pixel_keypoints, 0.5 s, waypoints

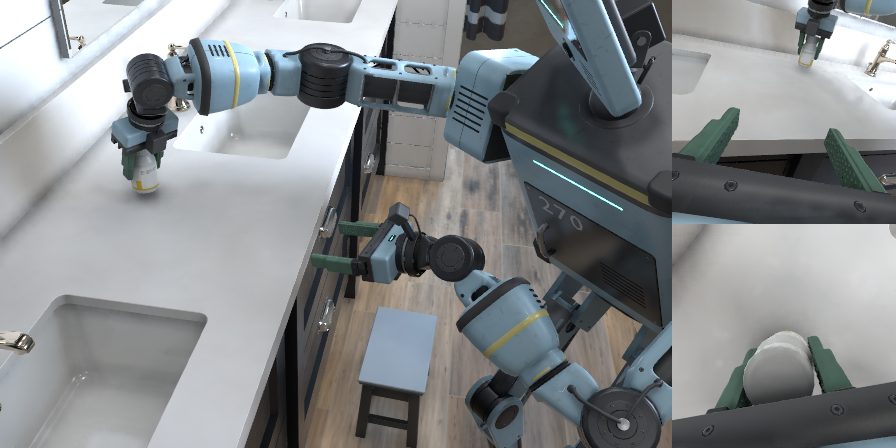R -371 -109 1351, -26 64 72, 69 -39 60, 50. L -5 32 1142, -89 -10 45, 43 -50 75, 90. Camera 748, 2 -82 -57

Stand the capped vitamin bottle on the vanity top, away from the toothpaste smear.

R306354514289429516315413511 L565541500
